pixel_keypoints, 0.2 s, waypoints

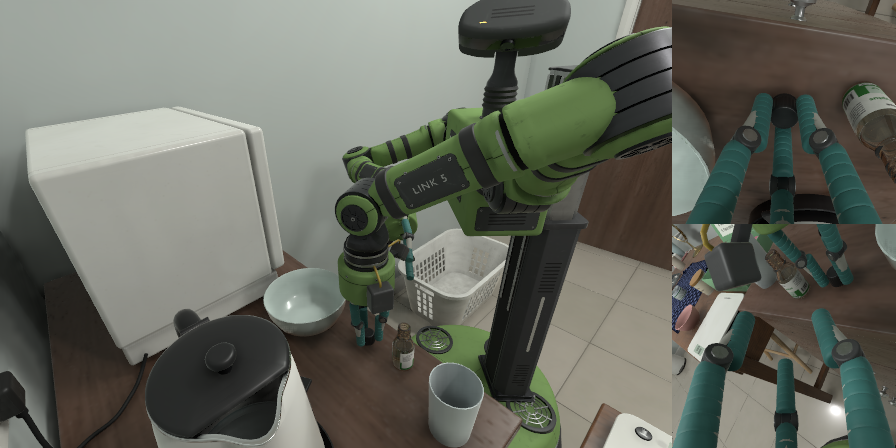R 117 76 611, -5 73 -68, -98 9 17, 50. L 52 178 553, 6 88 48, 97 6 -23, 22. Camera 1272, -6 -88 -48

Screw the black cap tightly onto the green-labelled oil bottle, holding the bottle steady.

R559506476 L532551466540643477527643463
